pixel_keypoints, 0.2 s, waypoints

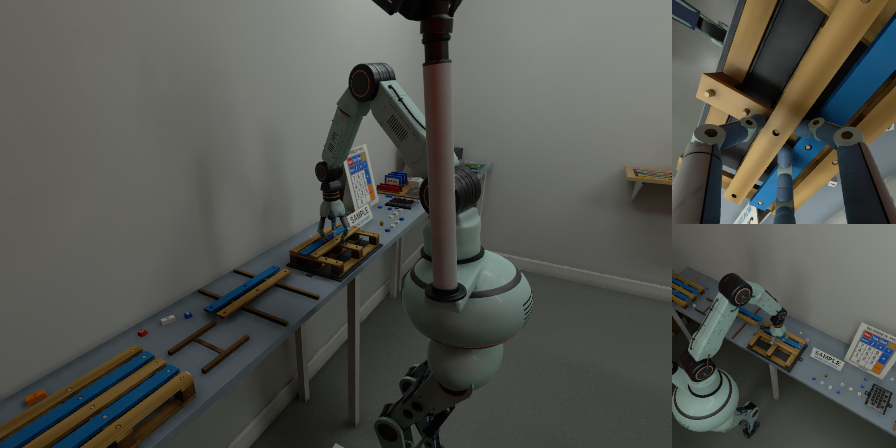R -6 53 1412, 7 94 33, -85 -12 51, 34, tips 0 -33 147, 18 12 144, -18 12 143. Base. Camera 1433, -2 -93 -37

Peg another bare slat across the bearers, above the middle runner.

R495473500505522498490519502t500500499i505502501m496502501 B500500500
